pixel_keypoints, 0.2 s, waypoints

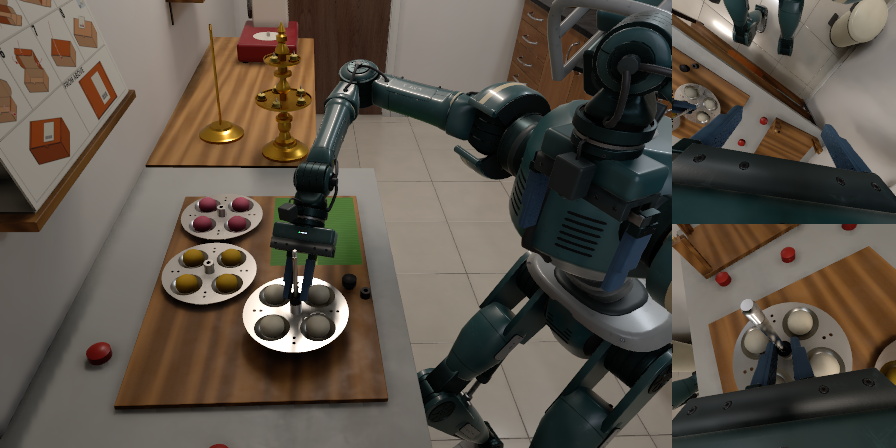R -71 123 916, -15 98 -12, -98 -14 15, 20. L 254 23 562, -3 81 58, 44 53 -72, 110. Base. Camera 729, 3 -81 -58

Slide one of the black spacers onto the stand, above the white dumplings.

R470503499474605499444598501 L766383500 B500500500
